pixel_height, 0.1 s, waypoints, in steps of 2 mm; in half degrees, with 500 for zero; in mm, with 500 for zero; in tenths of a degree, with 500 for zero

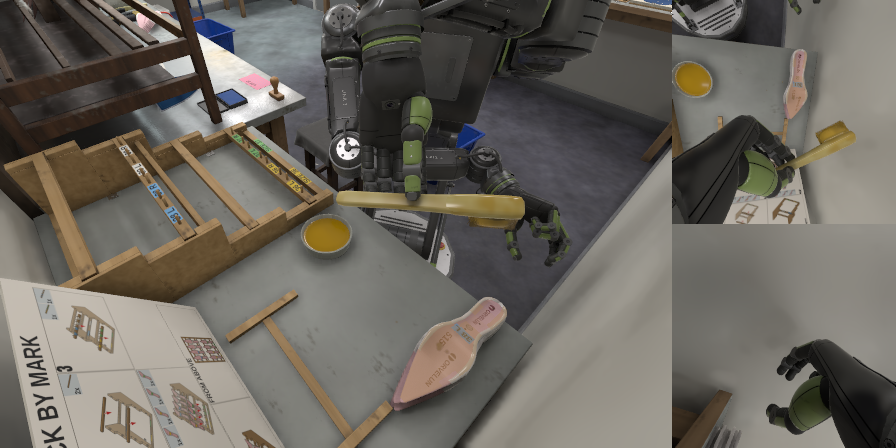R 373 516 375, -24 28 -93, 96 -11 -27, 41, tips 15 19 124, 23 74 125, 6 75 125, -10 40 66, -21 39 60. L 77 232 250, -2 34 -94, -17 -93 -34, 4, tips 14 -38 123, 21 -56 127, 4 -59 125, -12 -58 121, -28 -65 110. Base. Camera 1387, -1 75 67, 100 1 0

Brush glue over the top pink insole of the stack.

R534255436502499500499t500501500i500500500r500500500l500500501 L411191579500502498496t502488495i499509497r500501500l500500500 B500500500
